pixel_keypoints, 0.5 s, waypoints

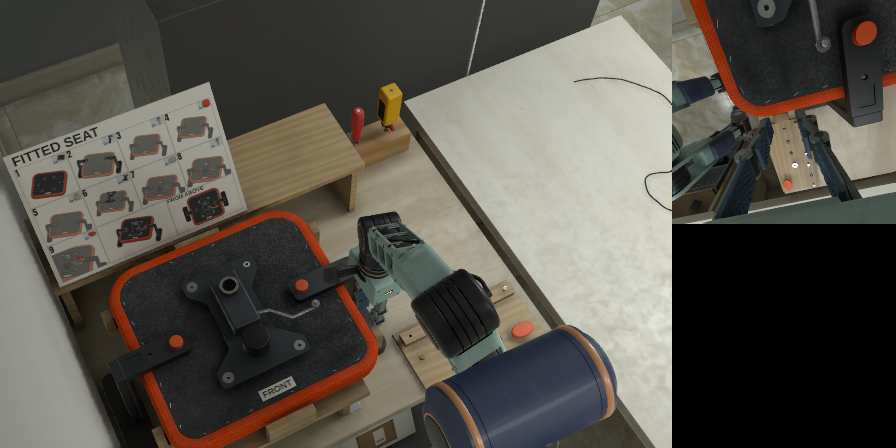R 64 167 1760, -4 54 84, -47 -75 46, 35. Base. Camera 1865, 3 -54 -84

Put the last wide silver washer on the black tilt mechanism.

R619571564618631561604599560 B500500500
